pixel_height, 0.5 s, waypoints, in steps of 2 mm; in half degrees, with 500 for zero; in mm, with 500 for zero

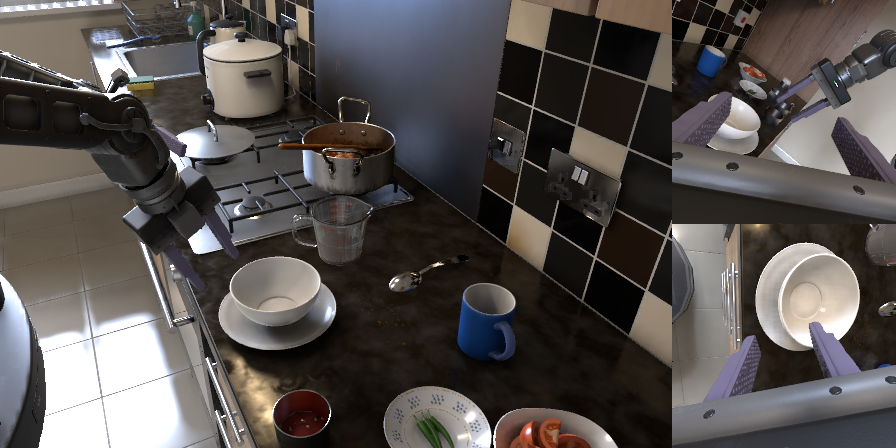R -180 470 650, 28 93 26, 68 -38 63, 55. L -323 387 881, 70 7 -71, -65 -36 -67, 110. Camera 1545, 0 53 85, 100 0 0

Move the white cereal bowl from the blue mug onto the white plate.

done
